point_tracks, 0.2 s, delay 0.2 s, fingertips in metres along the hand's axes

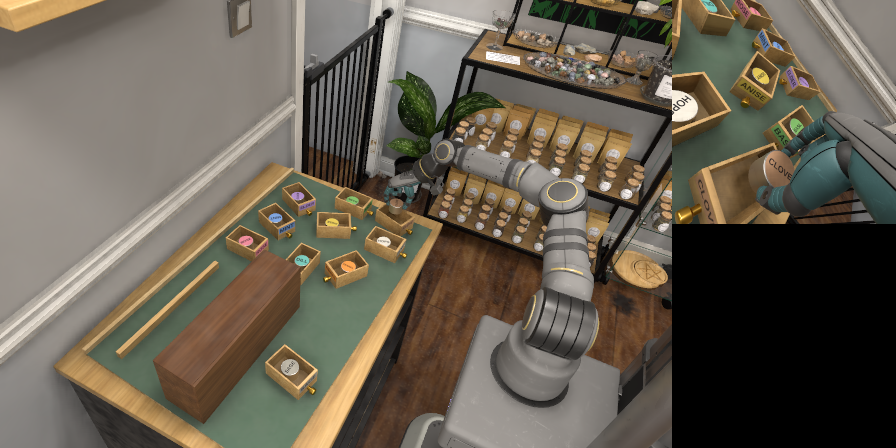R 166 -55 1345, -6 74 67, -95 -24 18, 20, tips 13 17 104, 12 61 105, 6 38 53. Base. Camera 939, 7 -73 -68
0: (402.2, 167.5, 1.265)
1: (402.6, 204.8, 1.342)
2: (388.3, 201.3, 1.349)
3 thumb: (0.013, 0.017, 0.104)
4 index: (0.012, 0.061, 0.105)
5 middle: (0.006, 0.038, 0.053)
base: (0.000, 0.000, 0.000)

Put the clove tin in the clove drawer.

0: (399.5, 181.1, 1.292)
1: (397.2, 216.1, 1.371)
2: (388.4, 213.8, 1.375)
3 thumb: (0.014, 0.030, 0.101)
4 index: (0.014, 0.048, 0.102)
